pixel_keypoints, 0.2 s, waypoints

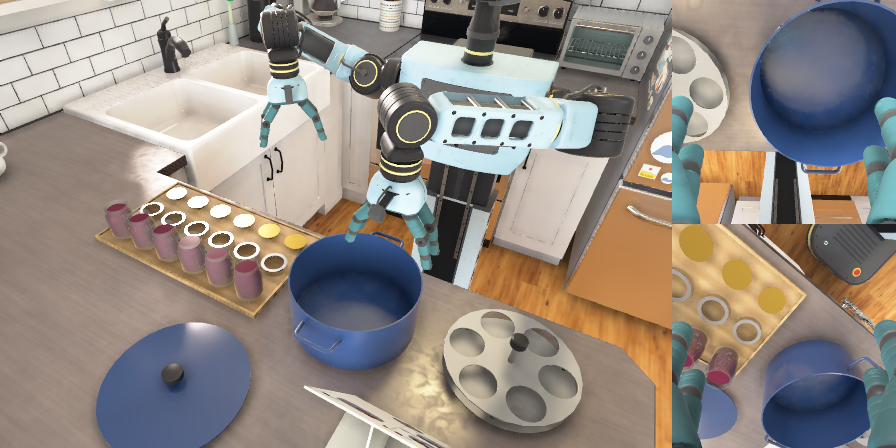R -98 -200 967, 5 80 59, 98 -14 10, 112, tips 19 -66 131, 19 66 131, -19 66 131, -19 -66 131. L 91 28 703, 0 77 64, -88 -31 37, 112, tips 19 66 131, 19 -66 131, -19 -66 131, -19 66 131. Base. Camera 754, 1 -77 -64

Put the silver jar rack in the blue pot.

R443306517427398488474370540t500500500i500500500 L561433501518506501593544500 B500500500
